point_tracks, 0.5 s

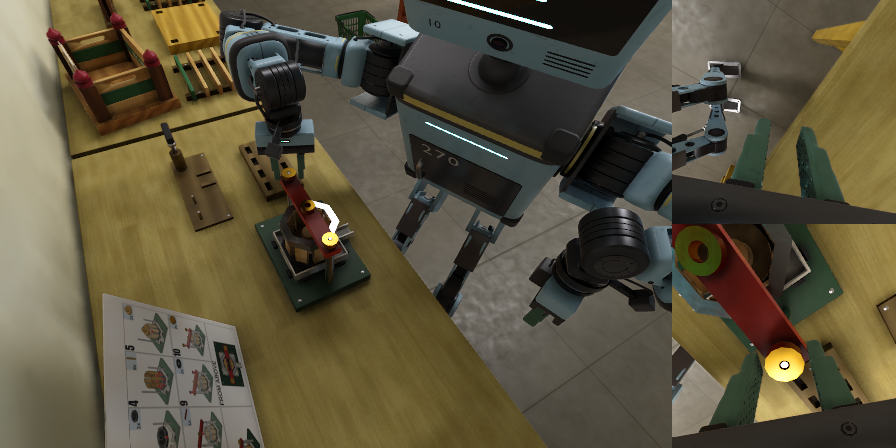R -102 -111 797, -3 61 79, -99 7 -9, 40. L 346 152 634, -3 61 79, -68 56 -46, 24. Base. Camera 1566, 3 -61 -79
0: (283.5, 126.4, 0.702)
1: (301.8, 171.2, 0.799)
2: (274.1, 172.6, 0.794)
10: (573.0, 276.5, 0.539)
11: (529.7, 319.7, 0.624)
12: (540.8, 302.4, 0.645)
base: (0.000, 0.000, 0.000)

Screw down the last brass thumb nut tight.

0: (283.5, 126.4, 0.702)
1: (291.8, 173.6, 0.794)
2: (284.1, 170.2, 0.799)
10: (573.1, 276.6, 0.539)
11: (529.8, 319.8, 0.624)
12: (540.9, 302.5, 0.644)
